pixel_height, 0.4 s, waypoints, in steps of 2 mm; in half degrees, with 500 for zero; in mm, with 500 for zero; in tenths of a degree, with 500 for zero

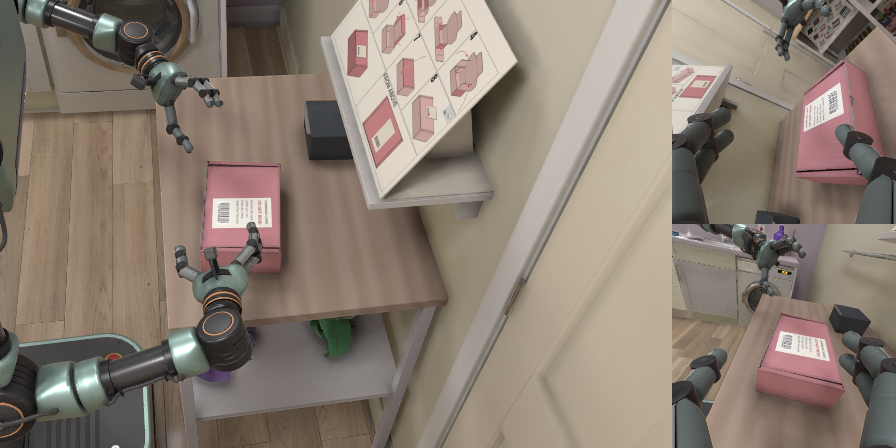R -104 1004 788, -15 25 96, 95 -23 21, 110, tips 0 -65 146, 12 63 147, -12 62 146. L -165 981 1059, 63 18 -76, -43 89 -15, 100, tips 0 59 146, 12 -58 146, -12 -57 146. Base. Camera 1967, 8 76 64, 99 -10 0

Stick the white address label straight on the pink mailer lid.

R214245483501500500499t500500500i500500500m500500500 L198122493500500500501t500500499i500500500m500499500 B500500500
